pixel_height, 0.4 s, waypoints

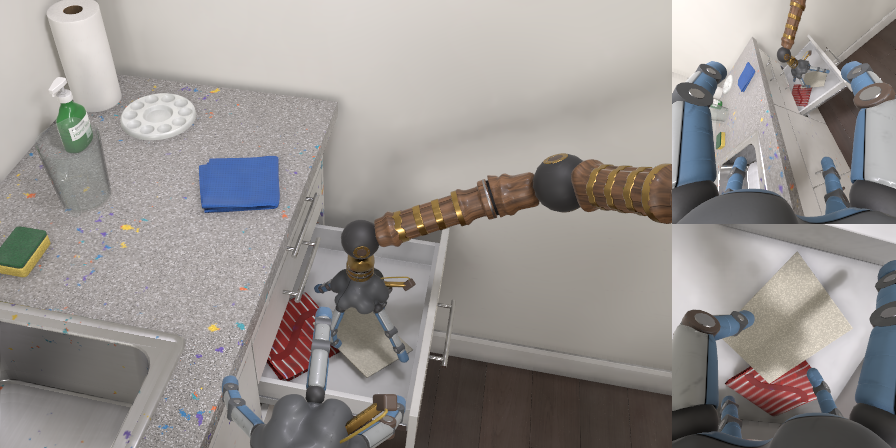R 42 1347 1058, 0 100 0, -73 0 -68, 118, tips 0 -69 181, 142 0 161, 0 69 180, -139 0 163. L -36 818 525, 1 50 86, 99 10 -8, 195, tips 0 110 179, 110 0 179, 0 -110 179, -110 0 179. Camera 1418, -1 69 72, 100 1 0

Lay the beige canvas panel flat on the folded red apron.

R358323071500500500578t500459499i468500518m500541499r526500514 L313395599500500500500
